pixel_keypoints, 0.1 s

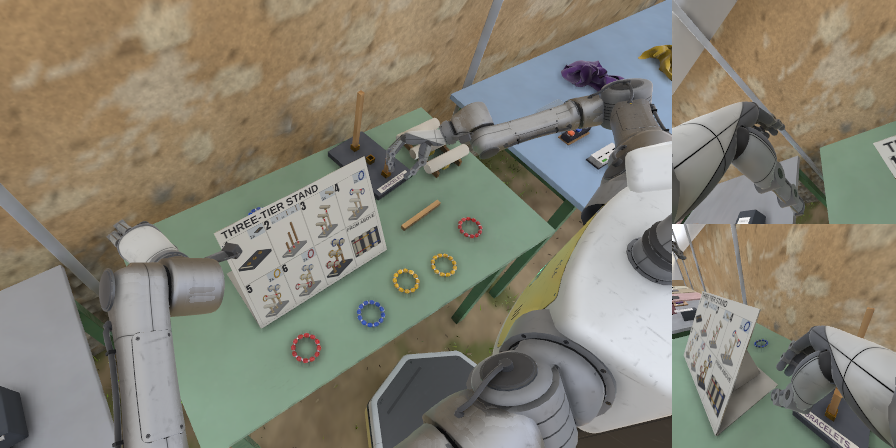R 178 -148 1139, -41 82 39, -87 -48 9, 29, tips 15 28 134, 25 73 135, 7 73 135, -12 75 131. L -326 59 742, -32 31 89, 69 72 0, 104, tips 9 10 133, 25 -112 135, 6 -113 135, -11 -113 131. Base. Camera 1038, 4 -56 -83

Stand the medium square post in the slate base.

R584370498573433506558422510t500500500i500500500r500501500 L315520500343584500296511500 B500500500
